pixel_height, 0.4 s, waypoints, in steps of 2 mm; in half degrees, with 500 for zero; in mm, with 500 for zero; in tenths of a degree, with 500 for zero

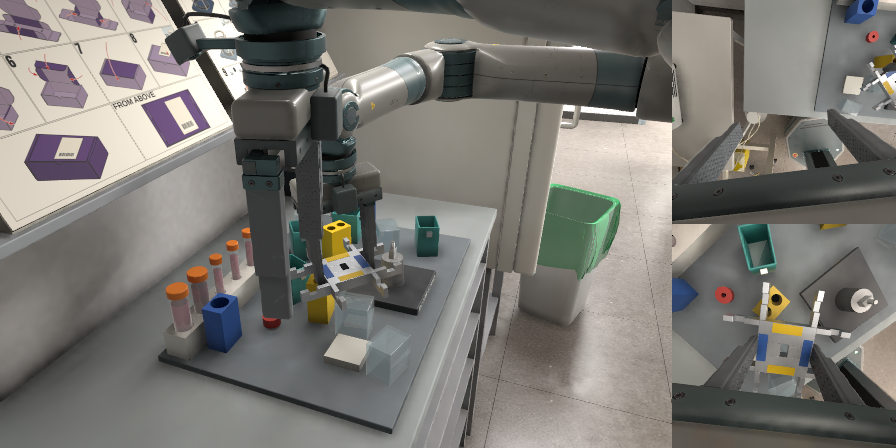R 3 450 732, 7 100 4, 94 -8 35, 76. L -43 253 428, 0 100 0, 16 0 99, 128. Base. Camera 1484, -1 45 89, 100 2 0

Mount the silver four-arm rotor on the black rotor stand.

R377235525499557505490 L295259615500500500500 B500500500
